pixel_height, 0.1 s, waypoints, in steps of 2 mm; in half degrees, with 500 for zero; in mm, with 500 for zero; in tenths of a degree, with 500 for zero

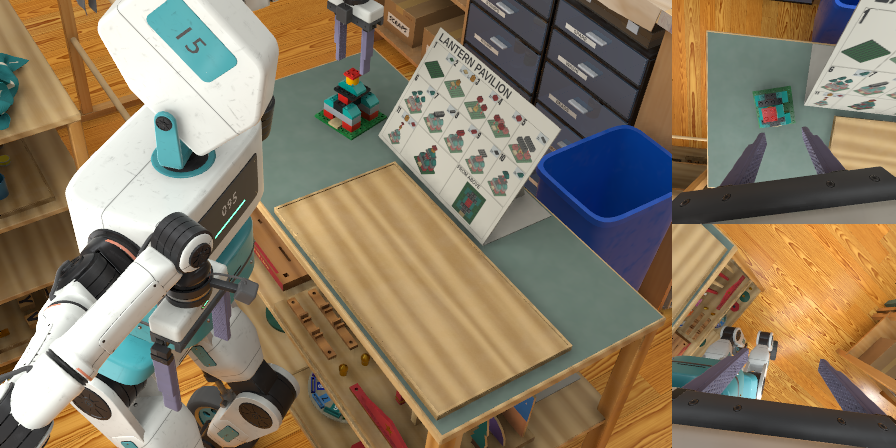R -170 1083 793, 0 100 0, -42 0 -91, 128. L 73 1203 1745, 0 100 1, 71 0 -70, 65. Base. Camera 2146, 2 70 71, 100 -3 0

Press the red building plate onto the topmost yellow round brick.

R197365532 L349074477499499500529 B500500500
